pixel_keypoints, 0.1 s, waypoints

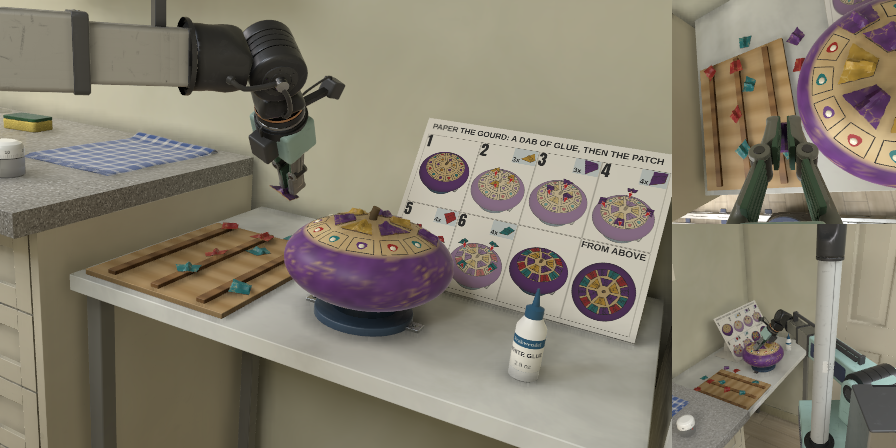R -64 -63 952, 5 56 83, 73 54 -40, 6. Base. Camera 1215, 8 -95 -29

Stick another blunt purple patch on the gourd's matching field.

R505460364511488396525492403 B500500500
